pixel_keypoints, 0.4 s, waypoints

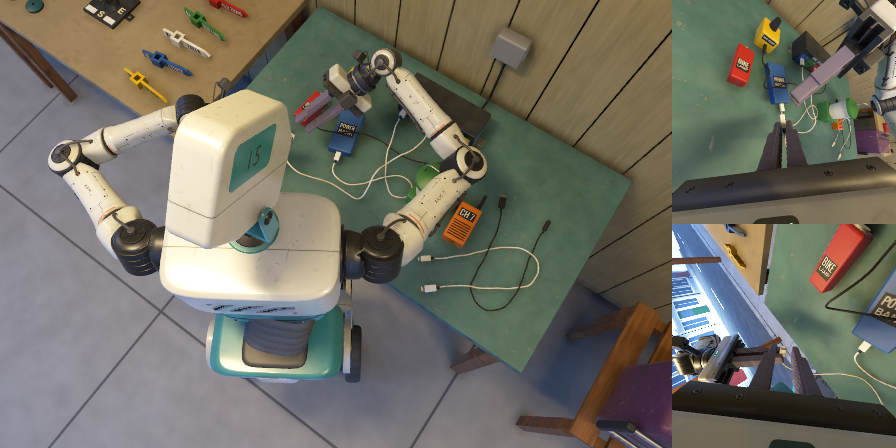R -78 -256 1320, -75 45 49, 66 48 58, 27. L -128 -211 1324, 75 15 64, 65 2 -76, 8. Base. Camera 2095, -3 -33 -94

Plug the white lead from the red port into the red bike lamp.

R491322516450353515463369515 L409356500451374502447376498
